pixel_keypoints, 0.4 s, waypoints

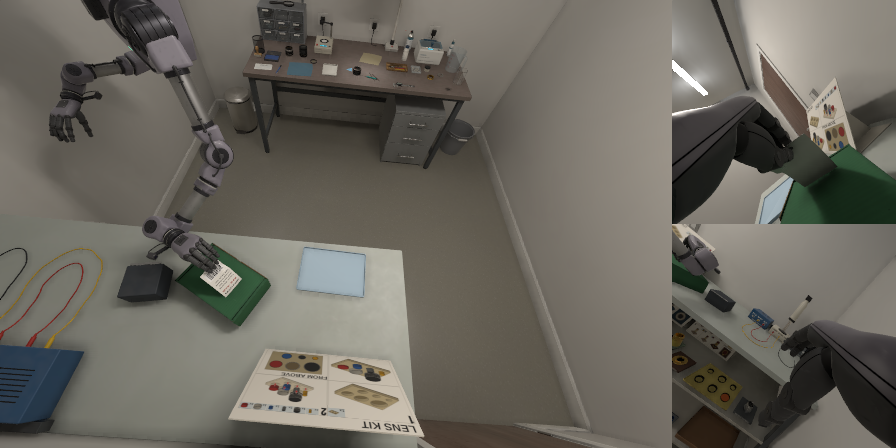R -1060 -363 1020, -3 87 49, 9 49 -87, 92, tips 15 -7 124, 25 100 126, 5 100 125, -16 100 122, -39 98 105. L -401 142 784, 66 67 34, -55 12 83, 0, tips 15 -42 124, 21 -53 125, 5 -53 125, -11 -49 121, -29 -50 110. Base. Camera 938, 7 -51 -86

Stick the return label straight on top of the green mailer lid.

R230320500254365495235372506t500500500i500501500m500500500r500500500l499501500 L341530535372565533373565534t501494498i500506498m500503499r500500500l500499500 B500500500
